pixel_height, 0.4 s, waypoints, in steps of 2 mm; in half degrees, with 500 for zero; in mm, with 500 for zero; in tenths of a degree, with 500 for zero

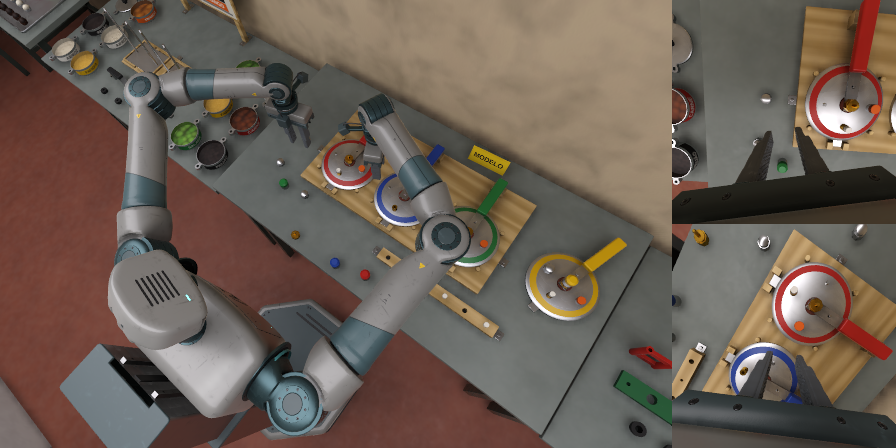R 4 1000 575, 0 100 0, 24 0 97, 42. L -237 1000 692, 1 100 -1, 90 -1 -43, 41. Base. Camera 1961, -11 92 37, 99 12 0

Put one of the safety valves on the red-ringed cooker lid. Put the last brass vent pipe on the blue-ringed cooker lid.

R347185479500418501500 L290141481500410500500 B500500500
